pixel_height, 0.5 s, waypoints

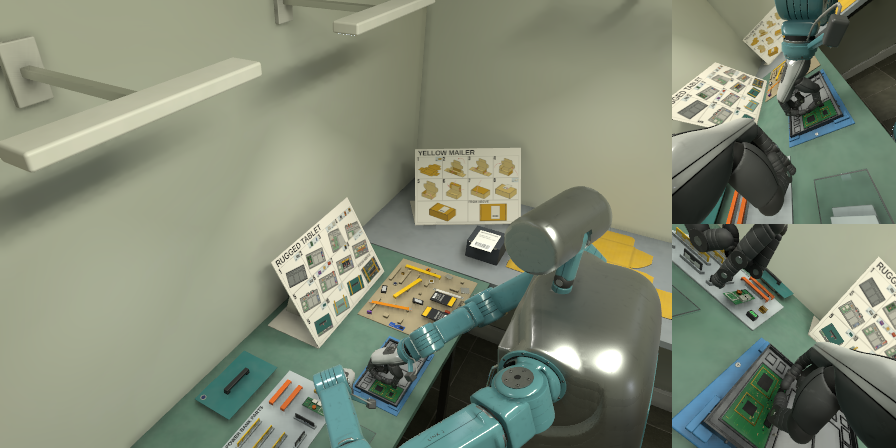R 107 1137 949, -1 100 -4, -84 1 54, 1, tips 18 34 107, 18 56 109, 6 44 63. L 3 1075 831, 0 100 0, -13 0 -99, 0, tips 21 -44 80, 18 -47 124, 6 -43 74. Base. Camera 1145, -1 55 84, 100 2 0

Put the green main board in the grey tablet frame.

R382381007500500500507t500494500i499508499m500499503 L345402070t500500500i500499500m500500500
